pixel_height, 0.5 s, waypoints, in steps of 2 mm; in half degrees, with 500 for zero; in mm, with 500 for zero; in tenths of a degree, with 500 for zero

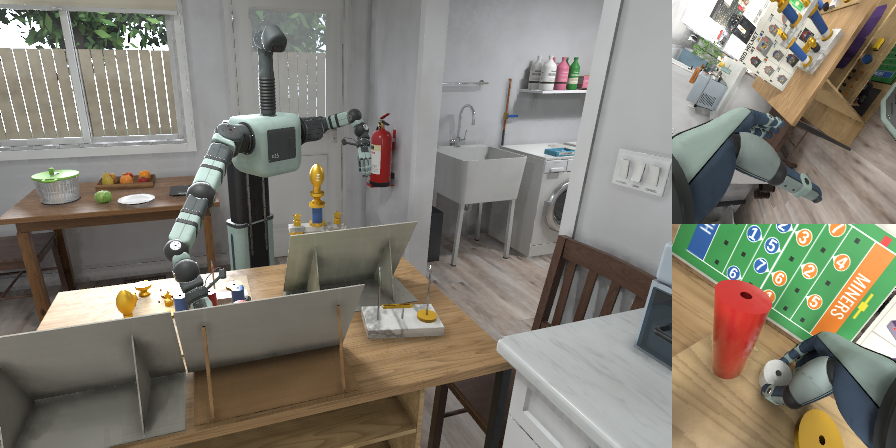R -310 700 1018, 35 93 12, 31 0 -95, 18, tips 13 18 104, 12 61 105, 5 37 55, -8 34 50. L 123 459 1948, 1 100 0, -15 0 99, 81, tips 13 10 103, 18 -89 104, 3 -90 105, -11 -90 102. Base. Camera 1507, 0 34 94, 100 -1 0

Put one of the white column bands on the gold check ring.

R221334403500500500510t500493500i500507500m500500505r500500504 L361171524 B500500500
